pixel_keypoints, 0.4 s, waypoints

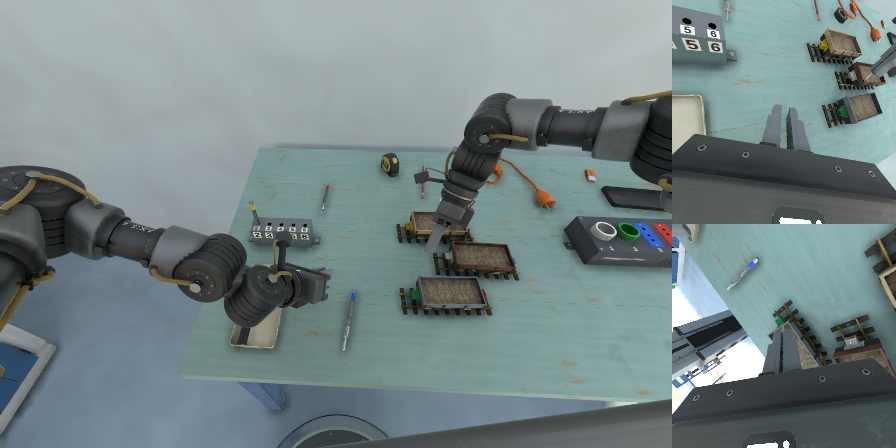R 212 52 649, -29 86 41, 40 -28 87, 1. L -25 107 632, 48 -2 88, 87 16 -47, 9. Base. Head -6 50. Camera 1484, 0 -64 -76

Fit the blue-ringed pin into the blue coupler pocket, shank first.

R672465483648534522646523526 L448576504481571519466574513
